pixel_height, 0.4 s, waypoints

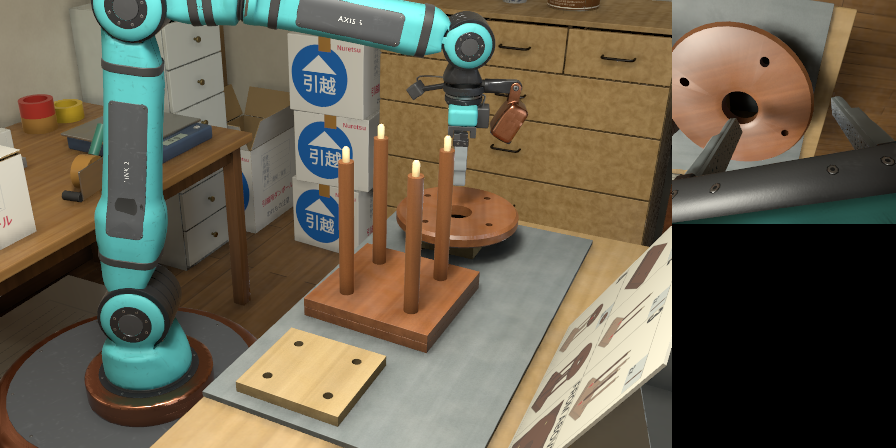R 213 533 1297, 0 100 0, 14 0 99, 100. Camera 659, 0 45 90, 100 1 0

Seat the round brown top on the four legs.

R456204049500500500500
